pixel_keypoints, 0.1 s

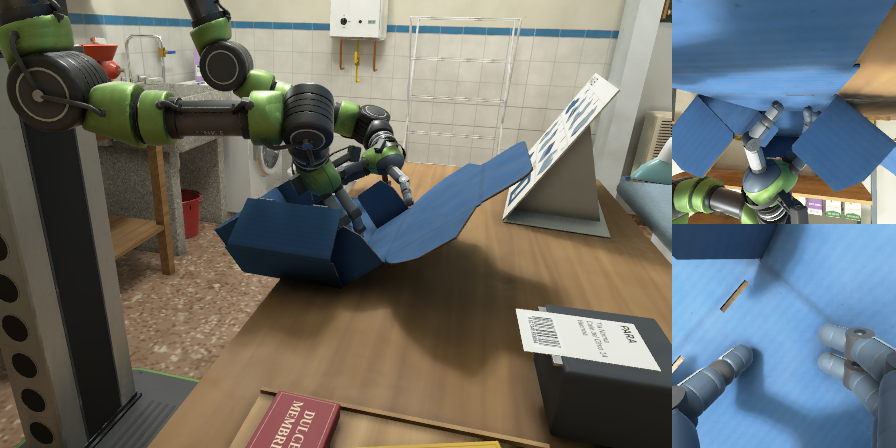R 12 9 855, 38 79 48, 47 28 -84, 48, tips 0 -32 145, 12 33 146, -12 33 146. L 52 -51 956, -40 73 -55, 88 15 -45, 126, tips 0 94 133, 12 -92 134, -12 -93 134. Base. Camera 1206, 3 -93 -37

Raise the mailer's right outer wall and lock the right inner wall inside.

R487421523502496524522514521t500498500i500500500m500500500 L550401518563468521497455522t500500500i500499499m500500500 B500500500
